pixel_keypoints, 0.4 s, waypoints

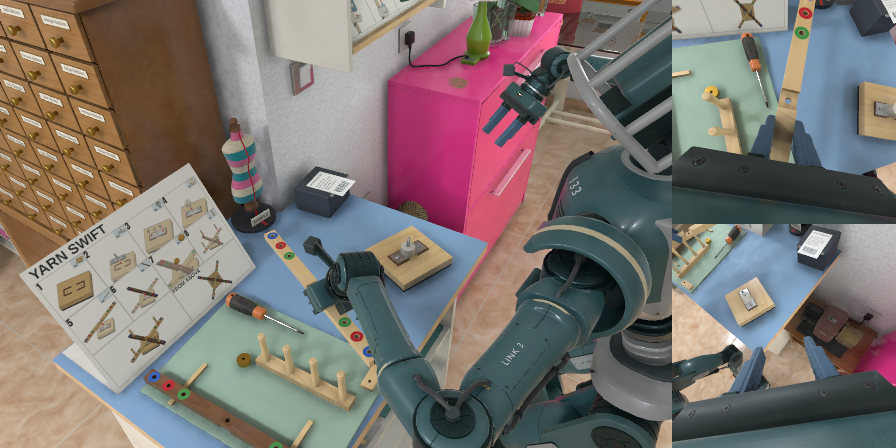R 385 -217 1275, -58 72 39, -24 -61 76, 55. L -20 145 1015, -25 34 91, 85 -37 38, 25. Base. Camera 909, -6 -77 -64

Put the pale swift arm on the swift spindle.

R692306500 L542536594541554583532555599 B500500500
